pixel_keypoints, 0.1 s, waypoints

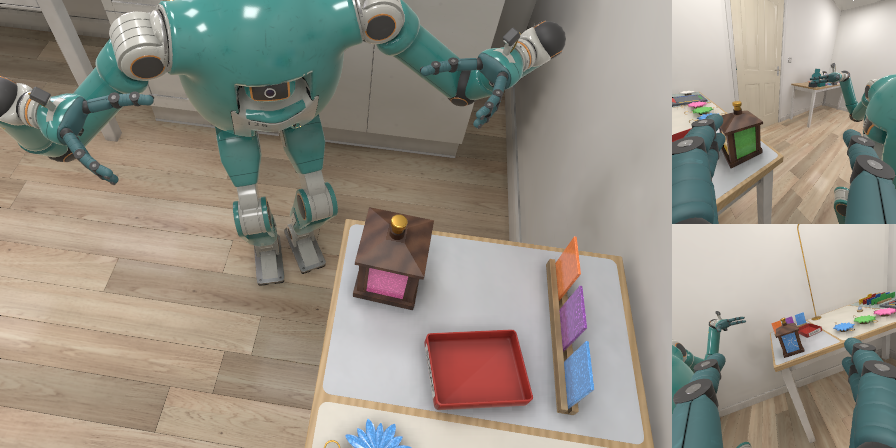R -349 -145 886, 95 29 -10, -31 90 -31, 126, tips 0 -75 146, 12 74 147, -12 74 147. L 218 -241 981, -82 50 -27, -57 -69 45, 126, tips 0 75 145, 12 -74 147, -12 -74 147. Base. Camera 1691, 1 -56 -83

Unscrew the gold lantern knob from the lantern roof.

R226339500 L664263500 B514540455
